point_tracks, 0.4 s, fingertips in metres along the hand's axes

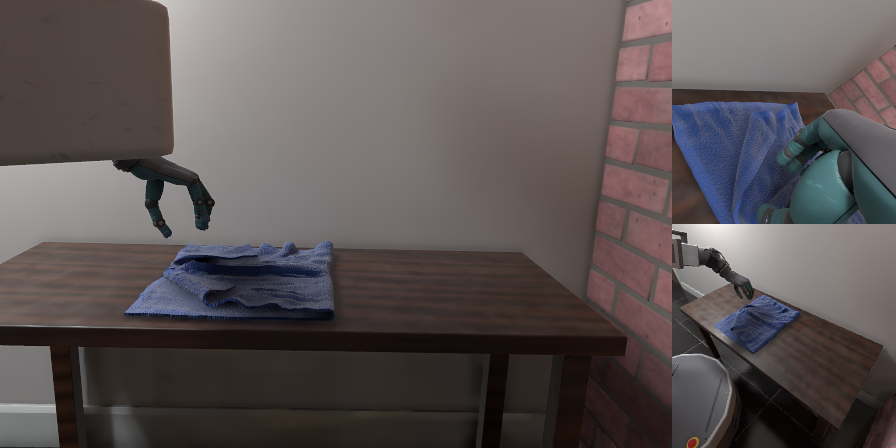R -264 3 953, 14 97 20, 86 -22 45, 42, tips 15 19 122, 21 76 123, 4 77 123, -12 77 119, -28 78 107. Camera 310, 3 -97 -23
0: (168.7, 155.6, 0.928)
1: (164.2, 228.7, 0.938)
2: (200.0, 220.8, 0.967)
3 thumb: (0.015, 0.019, 0.122)
4 index: (0.021, 0.076, 0.123)
5 middle: (0.004, 0.077, 0.123)
6 ring: (-0.012, 0.077, 0.119)
7 little: (-0.028, 0.078, 0.107)

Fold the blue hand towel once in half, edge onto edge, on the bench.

0: (187.9, 154.3, 0.941)
1: (188.3, 226.8, 0.949)
2: (214.7, 216.4, 0.997)
5 middle: (0.004, 0.076, 0.123)
6 ring: (-0.013, 0.076, 0.119)
7 little: (-0.027, 0.077, 0.107)
